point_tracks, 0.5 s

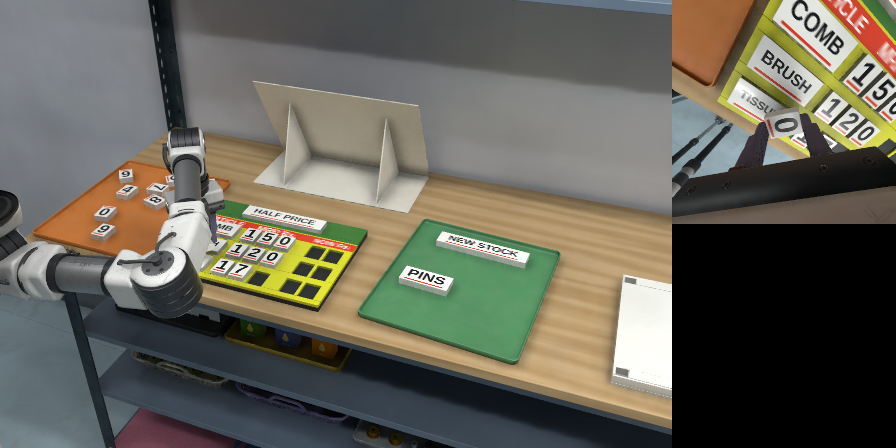R -287 33 1508, 1 83 55, 89 -27 38, 45. Base. Camera 1801, -1 -84 -55
0: (192.2, 189.8, 1.441)
1: (184.5, 242.8, 1.495)
2: (214.0, 234.4, 1.520)
base: (0.000, 0.000, 0.000)

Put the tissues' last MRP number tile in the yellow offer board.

0: (221.7, 197.7, 1.413)
1: (217.7, 253.1, 1.462)
2: (237.7, 241.3, 1.496)
